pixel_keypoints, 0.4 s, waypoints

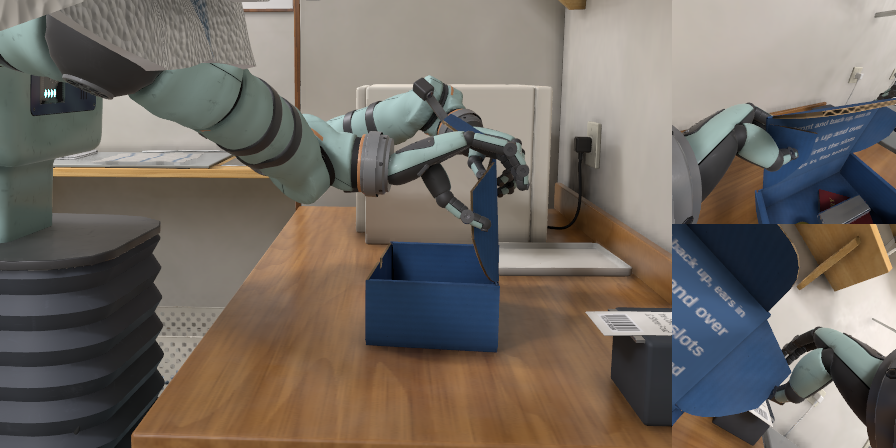R 165 -24 861, 75 66 -2, 64 -74 -24, 42, tips 7 12 104, 18 66 106, 3 66 105. L 204 -51 1088, -15 73 -66, -97 3 26, 1, tips 12 -29 103, 18 -44 102, 3 -43 106. Base. Camera 298, 0 -99 -17

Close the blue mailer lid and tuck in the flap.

R581328522631487537675437540t511501501i500500500m500499500 L661350500652443499665442500t500473487i499510495m502521485 B500500500
